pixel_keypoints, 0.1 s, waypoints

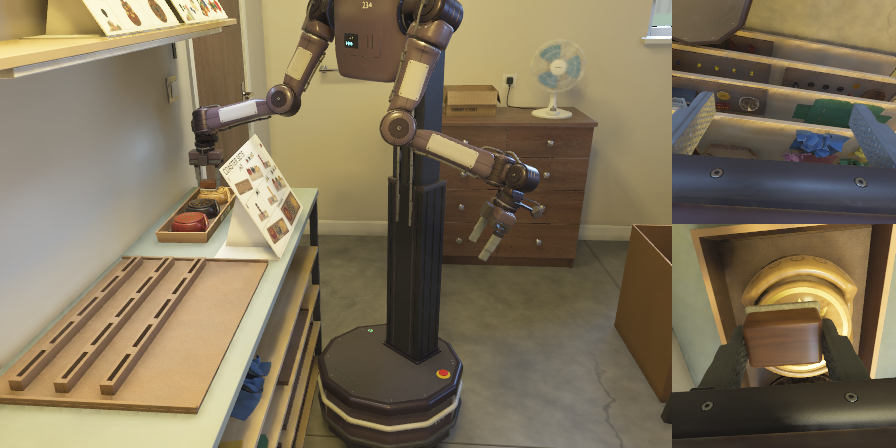R -452 -144 2065, 2 93 37, 100 1 -9, 55. L 377 58 1529, -44 83 34, -1 37 -93, 110. Base. Camera 696, -2 -93 -37

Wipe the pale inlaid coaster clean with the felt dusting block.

R370392492364441492381441492 L665474500647547500636517500 B501501500
